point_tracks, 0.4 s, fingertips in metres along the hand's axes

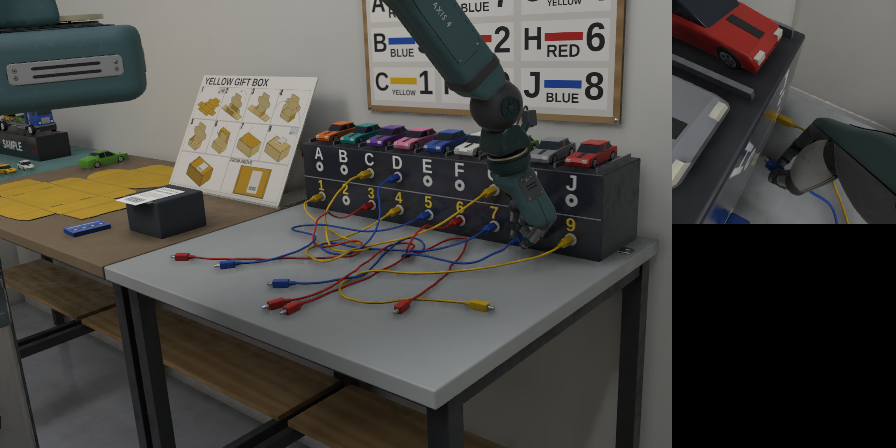R 298 21 1181, -6 60 80, 57 68 -47, 0, tips 16 38 124, 16 59 127, 6 45 64. Base. Camera 407, -7 -96 -28
0: (540.2, 188.6, 1.086)
1: (514.7, 231.7, 1.186)
2: (523.2, 240.2, 1.177)
3 thumb: (0.016, 0.038, 0.124)
4 index: (0.016, 0.059, 0.127)
5 middle: (0.006, 0.045, 0.064)
base: (0.000, 0.000, 0.000)

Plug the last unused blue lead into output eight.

0: (542.6, 185.5, 1.087)
1: (514.6, 230.7, 1.184)
2: (523.9, 238.7, 1.176)
3 thumb: (0.017, 0.046, 0.122)
4 index: (0.017, 0.049, 0.124)
